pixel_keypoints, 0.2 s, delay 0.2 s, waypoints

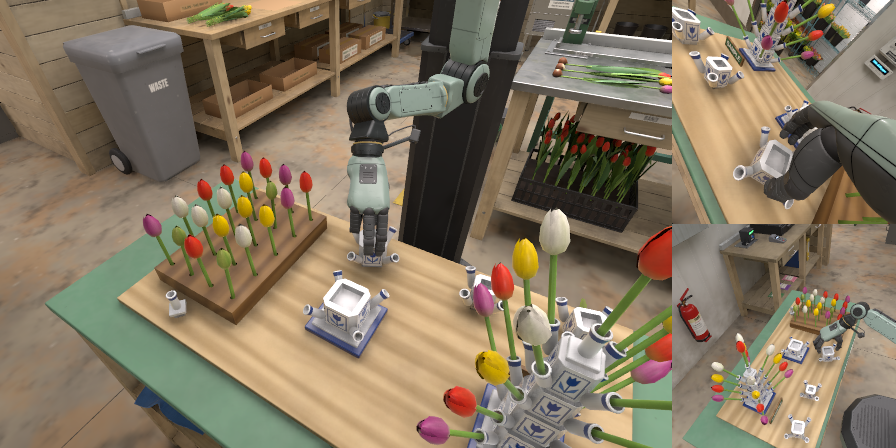R 81 20 790, 2 76 65, -7 65 -75, 74, tips 20 10 149, 30 103 150, 8 102 150, -13 48 80. Camera 1431, -2 -76 -66

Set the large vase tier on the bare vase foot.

R539460524535506516535545528t500505500i500497500m500497500r500500500
